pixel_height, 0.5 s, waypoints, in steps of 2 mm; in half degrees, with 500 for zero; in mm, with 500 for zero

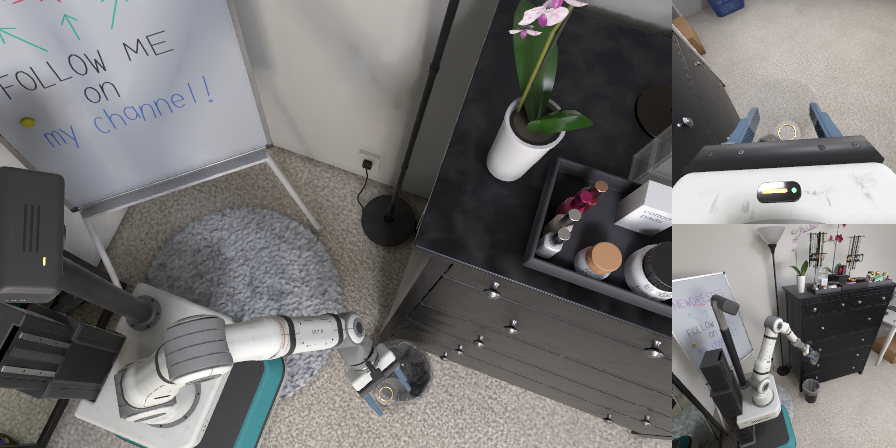R 133 1327 19, 49 64 -59, -77 1 -64, 73. Camera 2151, 1 95 31, 100 -1 0

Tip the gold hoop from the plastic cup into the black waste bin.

R389397394500500500495
